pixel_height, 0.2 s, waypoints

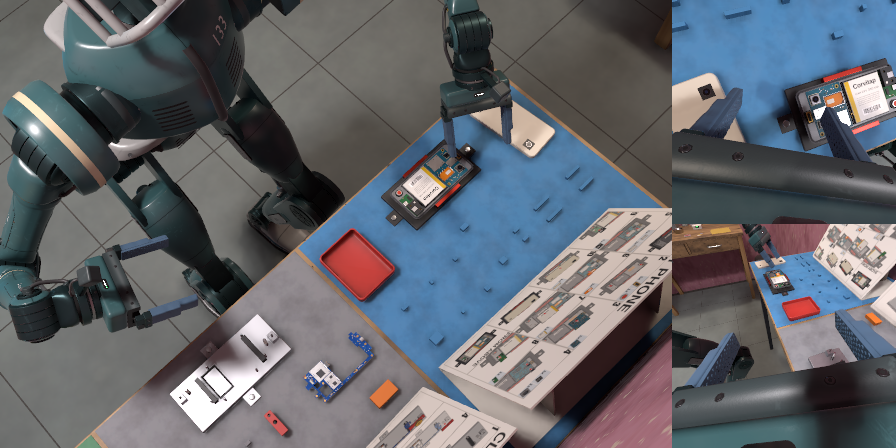R -308 1199 408, 85 32 41, 48 -18 -86, 110. L 185 1347 691, 13 83 -54, -97 -1 -24, 90. Base. Camera 1400, -5 93 37, 100 5 0

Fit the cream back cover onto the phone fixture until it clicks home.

R174271201 L504118050501450499500 B500500500
